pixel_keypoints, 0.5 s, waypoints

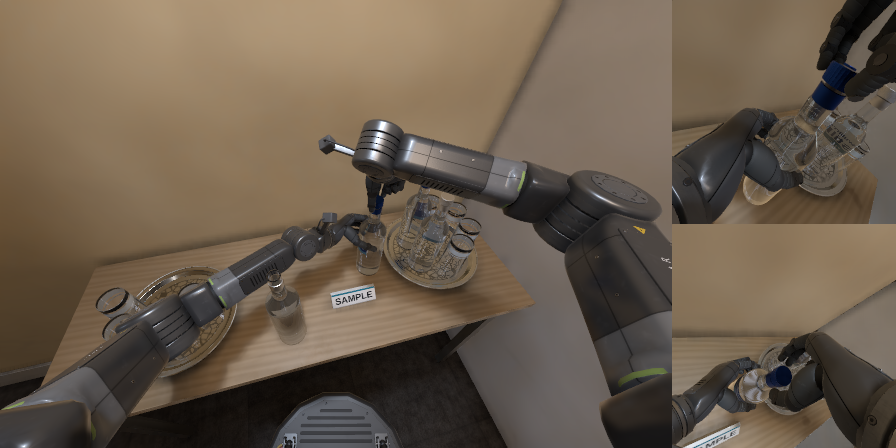R 98 -60 610, 0 68 74, 44 -66 61, 44, tips 15 17 124, 24 76 125, 6 76 125, -10 40 65, -21 39 59. L 103 35 711, 87 39 29, -11 74 -66, 65, tips 16 -5 125, 22 -85 125, 5 -86 125, -12 -86 121, -27 -83 109. Base. Head 0 47. Camera 700, 0 -67 -74

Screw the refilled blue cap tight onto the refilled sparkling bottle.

R546397501547474501532450501t500500500i500501500m500501500r500501500l500500500 L498495507534535515534506501t494451488i498527496m500514498r500508500l500499500 B500500500 E500500
